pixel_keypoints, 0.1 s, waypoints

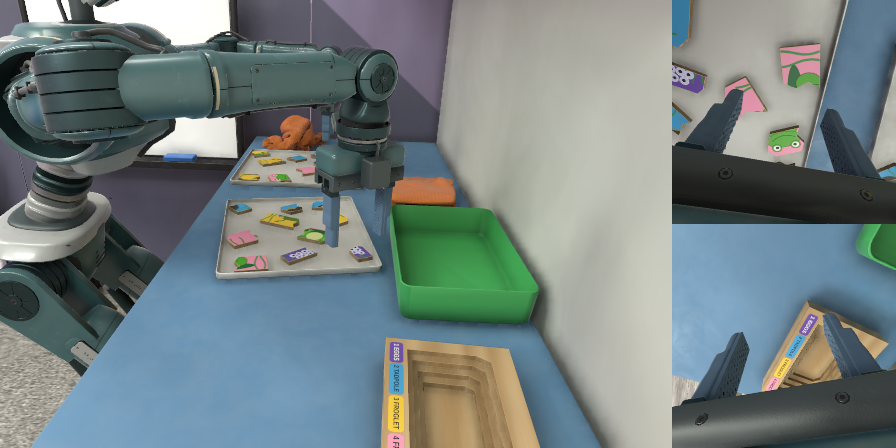R 28 10 679, -4 91 41, 85 -19 49, 69. L -21 -261 1418, -3 91 41, -16 40 -90, 72. Base. Camera 498, 3 -91 -42

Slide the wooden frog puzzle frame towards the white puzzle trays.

R540443457504577472565563449 L491309541486375541493364539 B500501500
